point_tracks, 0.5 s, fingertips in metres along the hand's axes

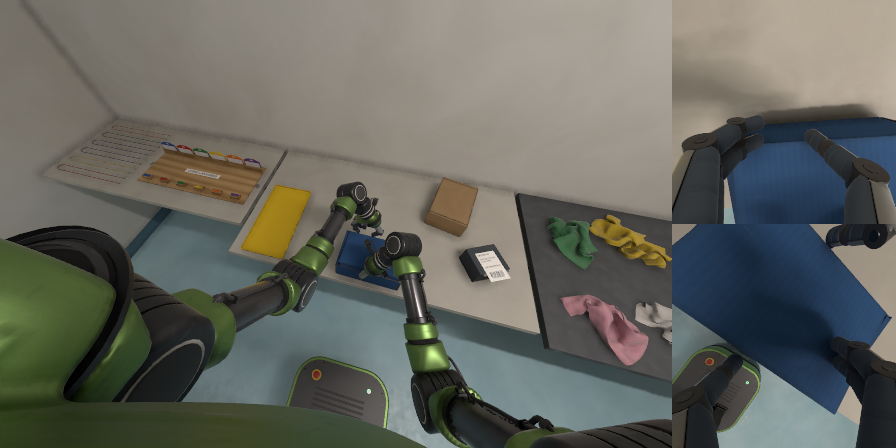R 142 159 863, 10 29 95, 87 -49 6, 97, tips 0 -55 146, 12 58 146, -12 61 146. L 120 28 962, 3 43 90, 89 40 -22, 43, tips 0 31 145, 12 -29 146, -12 -29 147. Base. Head 15 55. Camera 1698, 0 -57 -82
0: (377.1, 263.0, 0.748)
1: (360.7, 276.0, 0.859)
2: (388.9, 259.4, 0.866)
3 thumb: (0.000, -0.055, 0.146)
4 index: (0.012, 0.058, 0.146)
5 middle: (-0.012, 0.061, 0.146)
10: (368.0, 216.4, 0.853)
11: (372.7, 233.2, 0.955)
12: (358.0, 226.8, 0.969)
13 thumb: (0.000, 0.031, 0.145)
14 index: (0.012, -0.029, 0.146)
15 middle: (-0.012, -0.029, 0.147)
base: (0.000, 0.000, 0.000)
head: (0.261, 0.959)

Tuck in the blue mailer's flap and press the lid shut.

0: (375.9, 268.2, 0.759)
1: (359.6, 280.4, 0.869)
2: (387.7, 264.1, 0.876)
3 thumb: (0.000, -0.059, 0.146)
4 index: (0.012, 0.057, 0.147)
5 middle: (-0.012, 0.054, 0.147)
10: (368.1, 216.4, 0.853)
11: (372.8, 233.2, 0.955)
12: (358.1, 226.7, 0.969)
13 thumb: (0.000, 0.031, 0.146)
head: (0.264, 0.960)
